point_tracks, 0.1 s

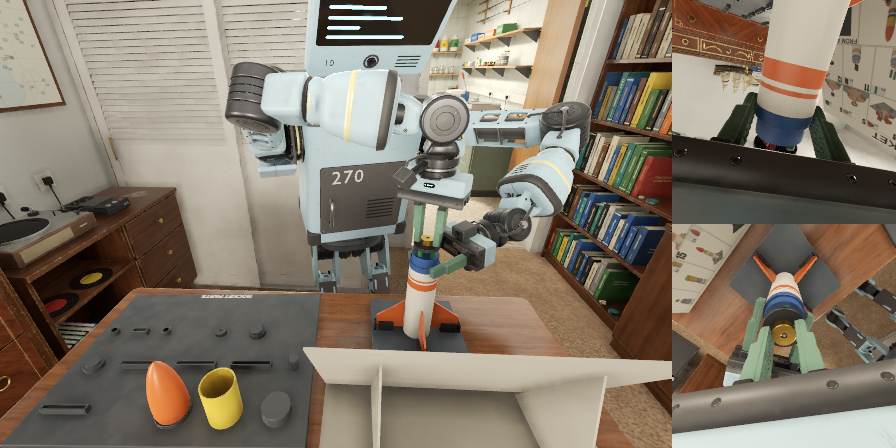R 169 23 562, 3 89 45, -82 -24 53, 25. L 171 74 589, -90 35 -27, 41 40 -82, 55. Base. Camera 521, -2 -89 -45
0: (434.3, 172.3, 0.508)
1: (439.1, 238.6, 0.550)
2: (415.4, 232.4, 0.574)
10: (472.4, 239.0, 0.621)
11: (437.3, 272.0, 0.558)
12: (412.0, 252.2, 0.619)
base: (0.000, 0.000, 0.000)

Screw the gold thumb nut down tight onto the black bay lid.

0: (434.2, 172.0, 0.508)
1: (435.0, 240.3, 0.545)
2: (419.4, 230.7, 0.579)
10: (472.3, 239.0, 0.621)
11: (436.0, 271.2, 0.560)
12: (412.8, 252.9, 0.617)
